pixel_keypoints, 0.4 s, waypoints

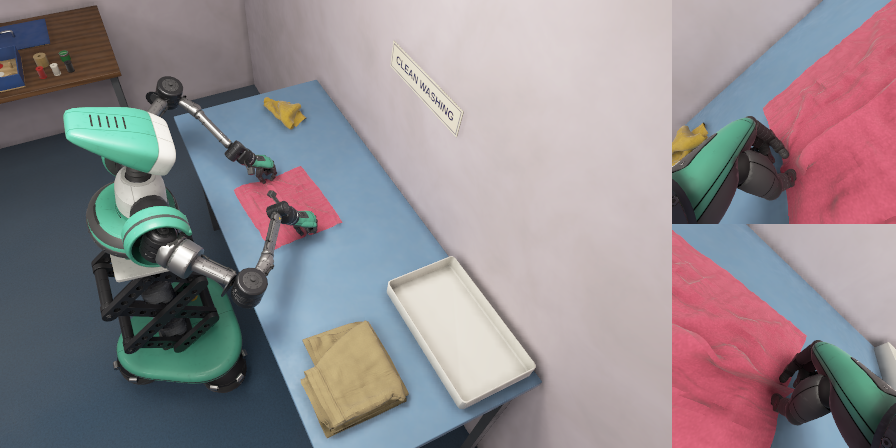R -114 27 1921, -2 63 78, 88 -37 31, 7, tips 15 31 124, 15 65 125, 6 43 74, -10 40 66, -22 39 59. L -279 -179 2085, -1 63 78, -87 37 -31, 7, tips 15 -32 124, 15 -65 125, 6 -44 74, -9 -40 66, -21 -39 59. Base. Camera 2320, 2 -63 -77

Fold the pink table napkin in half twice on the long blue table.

R468481502467512503471509501t502521493i504480494m500500495r500500495l501501497 L428403503429436503432433501t502483495i503518494m500500495r499500495l500500497 B500500500
